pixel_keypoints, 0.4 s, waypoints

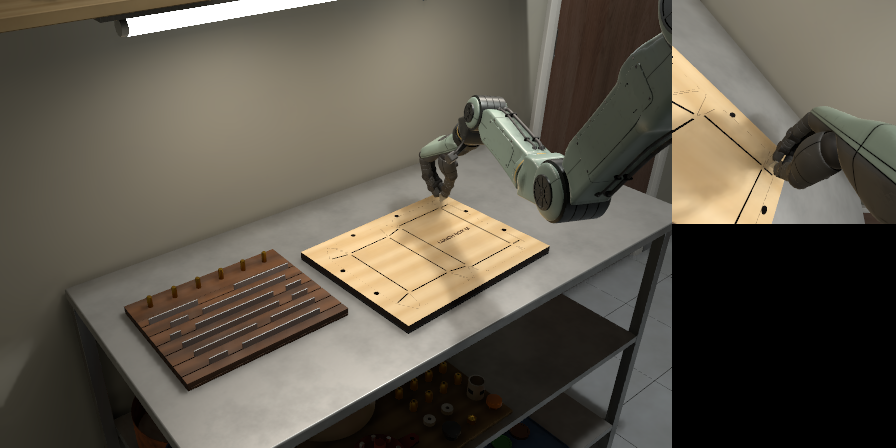R 246 -80 1595, 17 78 61, -64 -38 66, 0, tips 20 47 148, 30 64 150, 8 64 149, -13 52 67. Camera 798, -1 -86 -50

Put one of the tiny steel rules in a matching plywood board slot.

R596382509608450502601448503t501509497i499496498m500496498r500499501
